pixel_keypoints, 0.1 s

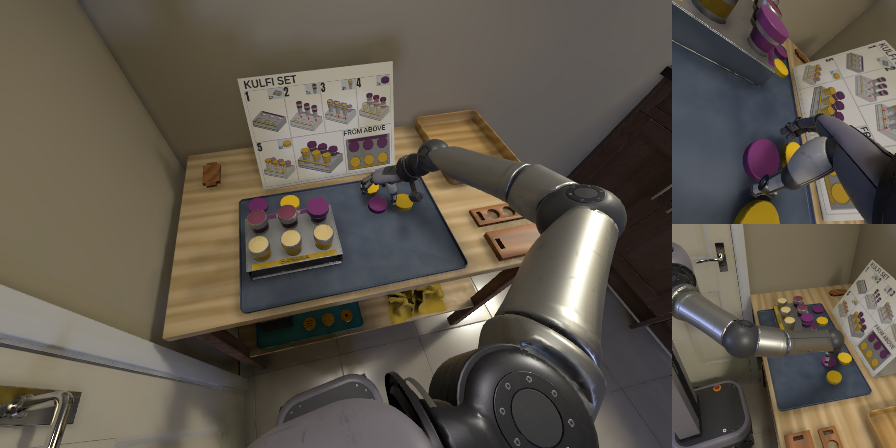R 120 -75 758, 0 57 82, -90 -35 24, 71, tips 13 -3 105, 20 80 105, 5 82 106, -9 34 55. Base. Head -19 55. Camera 1425, 0 -57 -82

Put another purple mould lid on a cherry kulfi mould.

R546422528554474526528460523t500503500i500495500m500496500r500500500 B500500500 E501500
